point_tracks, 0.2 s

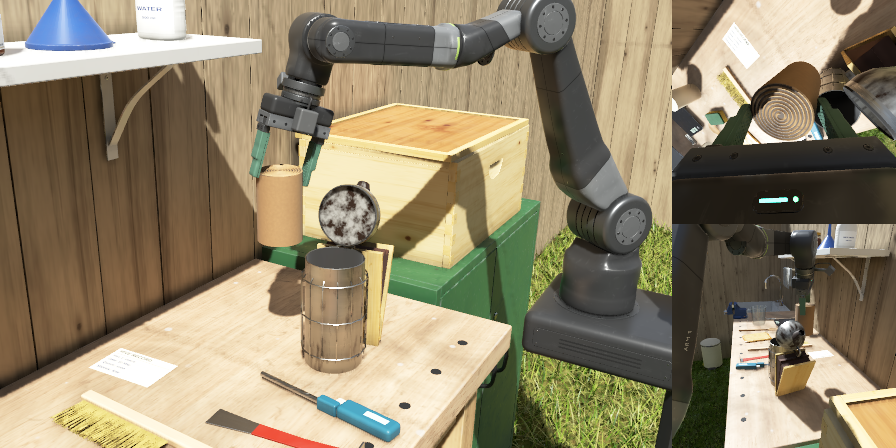R -90 -82 1163, -27 94 19, 84 13 53, 80. Camera 611, 2 -94 -33
0: (298.8, 101.0, 1.140)
1: (252.1, 167.6, 1.136)
2: (306.0, 178.0, 1.189)

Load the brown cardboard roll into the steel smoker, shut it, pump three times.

0: (321.4, 100.6, 1.120)
1: (271.8, 166.2, 1.128)
2: (327.3, 179.2, 1.166)
